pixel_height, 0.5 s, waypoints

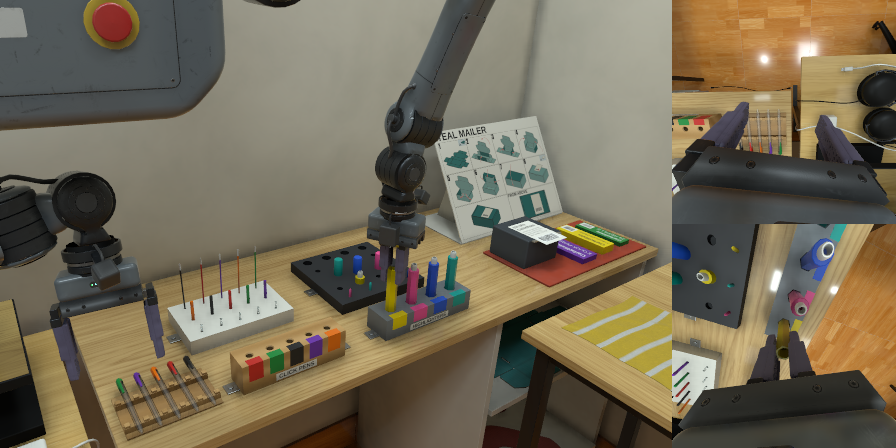R 118 503 912, 0 100 -1, 90 0 -45, 18. L -275 454 588, 15 97 -19, -93 7 -37, 94. Base. Camera 624, 1 40 92, 100 -2 0

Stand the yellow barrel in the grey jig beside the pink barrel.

R391279108501501500494 L116355170 B500500500
